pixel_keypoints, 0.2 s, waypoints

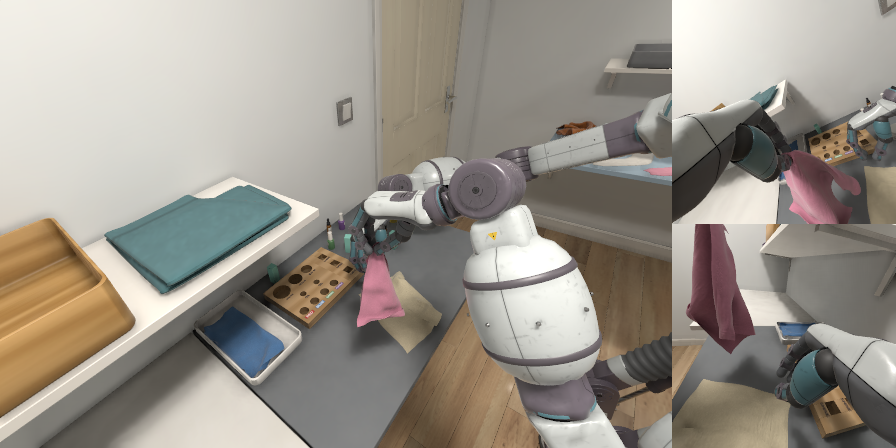R 107 130 925, 13 98 14, -93 17 -34, 11, tips 21 42 153, 30 74 155, 6 73 155. L 80 44 627, -18 71 68, 85 46 -25, 0, tips 22 -51 151, 29 -69 153, 6 -68 152. Base. Camera 755, -9 -82 -57

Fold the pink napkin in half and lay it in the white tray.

R532499501543557489530561490t501498500i500502500m500503500 L557462502543534501534528501t502492497i500507498m500500500 B500500500
